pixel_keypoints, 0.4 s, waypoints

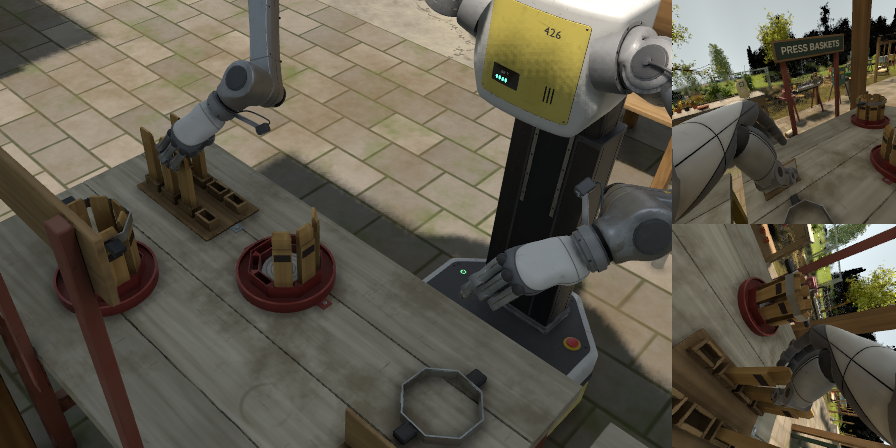R -323 -140 1507, -40 36 84, -71 47 -53, 32, tips 15 27 135, 25 74 135, 6 75 135, -11 76 131. L 210 94 1023, -51 47 72, 79 -9 61, 24, tips 14 -22 134, 17 -79 135, 7 -47 80, -11 -44 71. Base. Camera 1048, 1 -75 -66

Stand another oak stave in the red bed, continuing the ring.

R361360501354396496342404504t503516497i501492498m500493497r500502500 L702541500652593499634599501t500499500i500501500m500500500r500500500 B500500500
